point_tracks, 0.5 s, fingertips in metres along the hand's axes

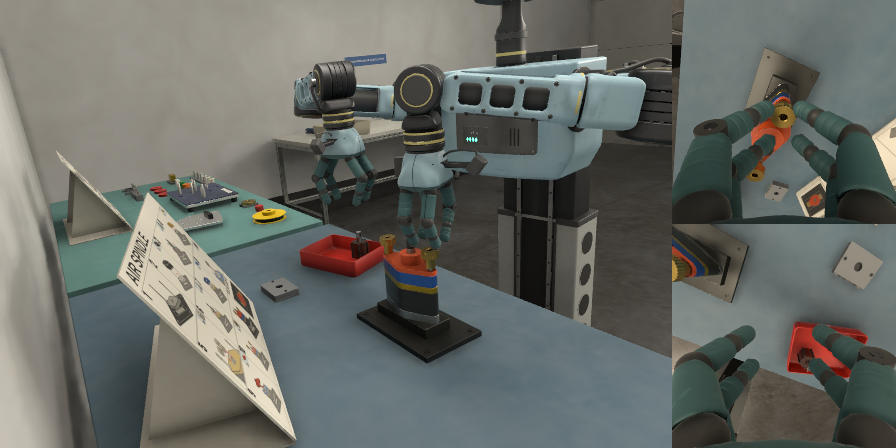R 20 -56 952, 11 95 30, -85 -7 53, 50, tips 18 -33 131, 19 33 131, -19 33 131, -19 -33 131. L 144 18 746, 11 95 30, -58 31 -76, 16, tips 19 16 131, 19 -16 131, -19 -16 131, -19 16 131. Base. Camera 1297, -11 -95 -30
0: (339.0, 134.1, 0.916)
1: (360.8, 195.6, 0.933)
2: (330.3, 194.2, 0.970)
3 thumb: (0.018, -0.033, 0.131)
4 index: (0.019, 0.033, 0.131)
5 middle: (-0.019, 0.033, 0.131)
6 ring: (-0.019, -0.033, 0.131)
10: (423.9, 157.9, 0.710)
11: (422.8, 238.1, 0.733)
12: (432.8, 230.6, 0.760)
13 thumb: (0.019, 0.016, 0.131)
14 index: (0.019, -0.016, 0.131)
15 middle: (-0.019, -0.016, 0.131)
16 ring: (-0.019, 0.016, 0.131)
base: (0.000, 0.000, 0.000)

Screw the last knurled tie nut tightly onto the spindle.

0: (339.1, 134.0, 0.916)
1: (360.9, 195.5, 0.933)
2: (330.3, 194.0, 0.970)
3 thumb: (0.019, -0.034, 0.131)
4 index: (0.019, 0.034, 0.131)
10: (424.7, 166.1, 0.714)
11: (437.7, 244.0, 0.737)
12: (419.6, 239.4, 0.764)
13 thumb: (0.019, 0.016, 0.132)
14 index: (0.019, -0.017, 0.131)
